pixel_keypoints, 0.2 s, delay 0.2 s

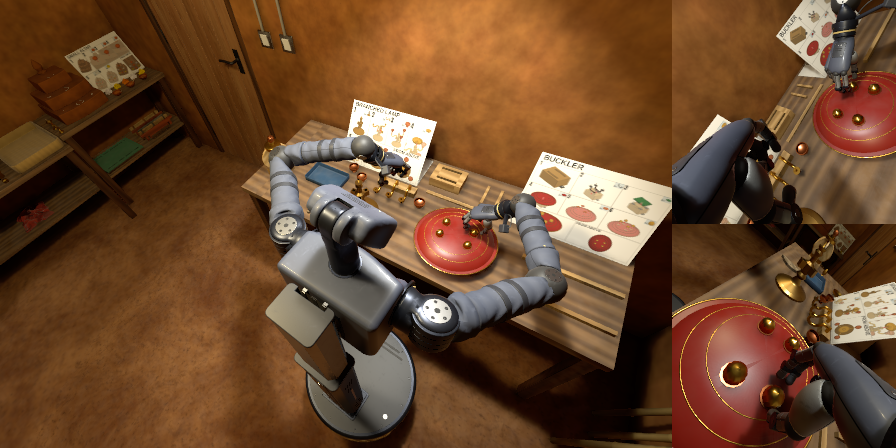R 531 21 1224, 12 59 80, -82 -40 42, 39, tips 15 20 124, 24 74 125, 6 74 125, -10 40 66, -22 39 59. L 207 -154 1149, 12 59 80, -89 42 -17, 29, tips 16 -17 107, 17 -77 108, 6 -44 74, -10 -40 66, -21 -39 60. Base. Camera 1165, -12 -59 -80

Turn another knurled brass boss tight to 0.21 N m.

R644480508644515507629505507t500500500m500501500l500500500 Lt500501500i500500500m500500500r500500500l500500500 B500500500
